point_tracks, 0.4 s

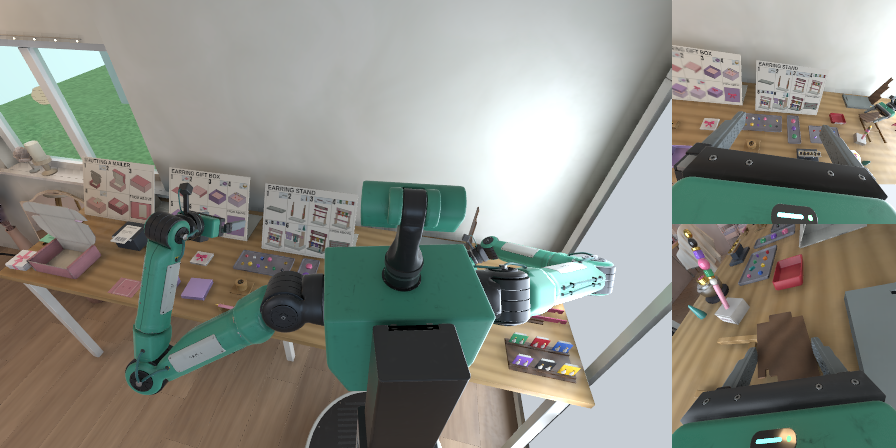R 440 194 1379, -82 48 31, 3 -51 86, 79. L -321 -12 957, 28 -12 95, 95 20 -26, 110. Base. Camera 1096, -2 -76 -65
0: (470.0, 257.1, 1.342)
1: (445.4, 278.1, 1.336)
2: (439.5, 262.9, 1.422)
10: (193.2, 223.9, 0.843)
11: (242.0, 223.3, 0.940)
12: (202.8, 214.2, 0.973)
base: (0.000, 0.000, 0.000)

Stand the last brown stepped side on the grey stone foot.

0: (471.5, 252.9, 1.326)
1: (446.4, 273.4, 1.325)
2: (440.8, 259.8, 1.402)
10: (193.2, 223.9, 0.842)
11: (242.0, 223.4, 0.940)
12: (202.7, 214.2, 0.973)
